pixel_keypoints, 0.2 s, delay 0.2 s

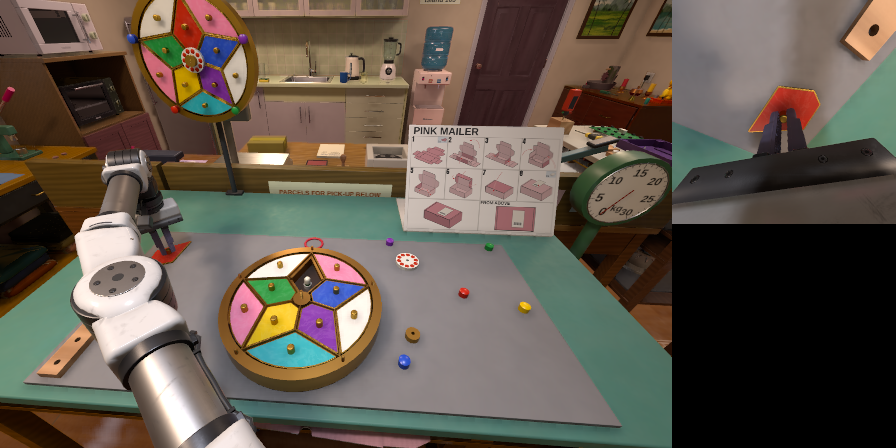R -431 62 703, 0 82 57, -77 37 -53, 10. Base. Head 4 35. Camera 1342, 0 -82 -57

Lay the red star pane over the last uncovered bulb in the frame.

R310461475334521474325525481
